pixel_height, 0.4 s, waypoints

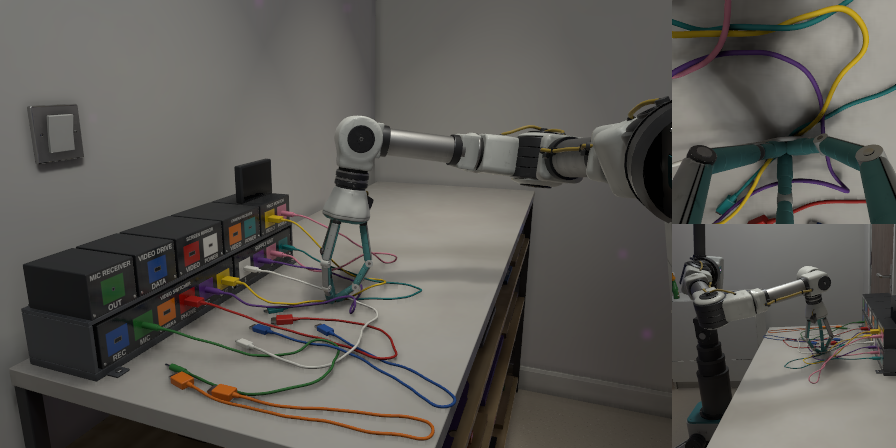R -9 380 937, -16 98 -8, 52 2 -85, 0, tips 0 -3 199, 6 5 197, -7 5 200. Base. Camera 393, 0 25 97, 100 1 0

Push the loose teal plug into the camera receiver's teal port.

R336291012500500500511t500515494i487491495m520488490 B500500500
